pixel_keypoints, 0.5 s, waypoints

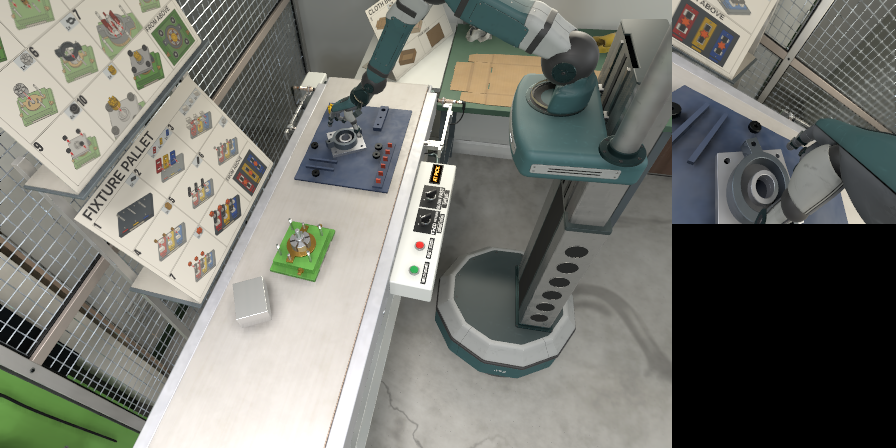R 28 -322 1507, 8 65 76, -82 -39 42, 72, tips 15 -12 123, 15 106 124, 6 43 74. Base. Camera 1077, -12 -60 -79

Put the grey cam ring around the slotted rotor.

R513308508517368495498348505t500500500i500500500m500500500
